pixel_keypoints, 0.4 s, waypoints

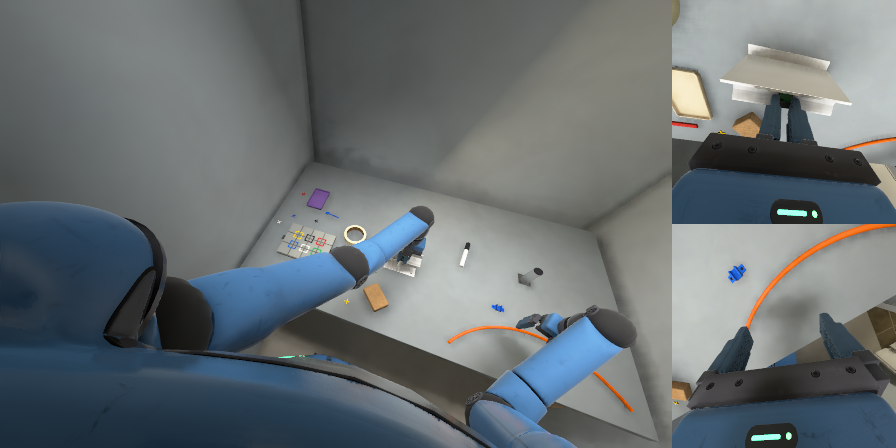R 593 332 690, 9 51 86, 70 58 -42, 94. L 248 128 886, -4 66 75, 94 28 -20, 14. Head 20 54. Camera 1671, 0 -58 -81

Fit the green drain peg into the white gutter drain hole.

R732661501 L574520500571553499558546502
